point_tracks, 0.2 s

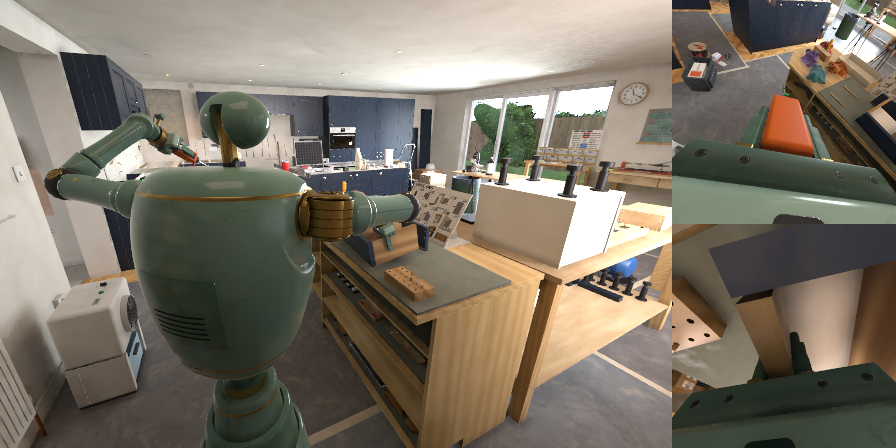R 229 100 1219, 32 85 42, -36 -30 88, 18. L -623 -294 1160, 24 21 95, 96 8 -27, 42. Base. Camera 1431, -1 -95 -32
0: (380.4, 222.5, 1.169)
1: (389.8, 247.5, 1.203)
2: (385.2, 244.3, 1.236)
10: (160.5, 137.5, 1.046)
11: (190.8, 152.1, 1.152)
12: (178.6, 151.9, 1.168)
base: (0.000, 0.000, 0.000)

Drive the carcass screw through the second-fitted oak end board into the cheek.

0: (382.8, 223.3, 1.176)
1: (389.2, 248.2, 1.217)
2: (386.5, 246.4, 1.235)
10: (160.0, 137.5, 1.045)
11: (189.4, 151.9, 1.152)
12: (179.2, 151.7, 1.166)
